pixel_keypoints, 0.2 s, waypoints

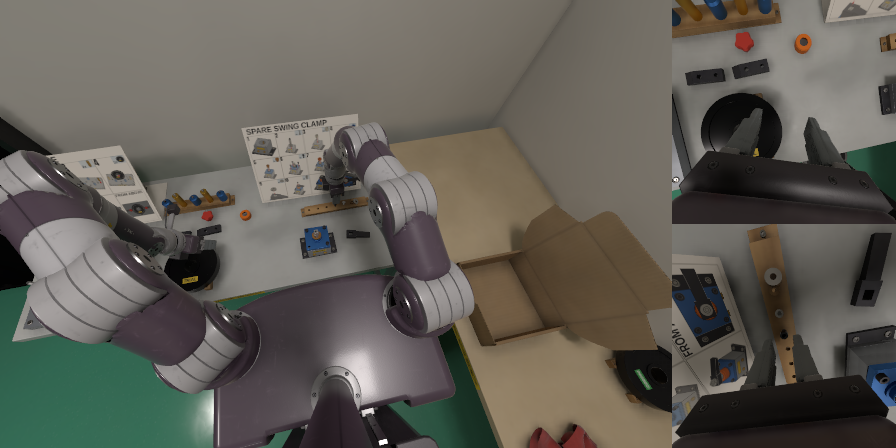R -3 -104 983, 0 46 89, 18 88 -45, 27. L -423 60 797, 6 9 99, 99 13 -7, 60. Base. Camera 902, 0 -46 -89

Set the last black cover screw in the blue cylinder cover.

R498431500497452500499466500 L340526500 B500500500
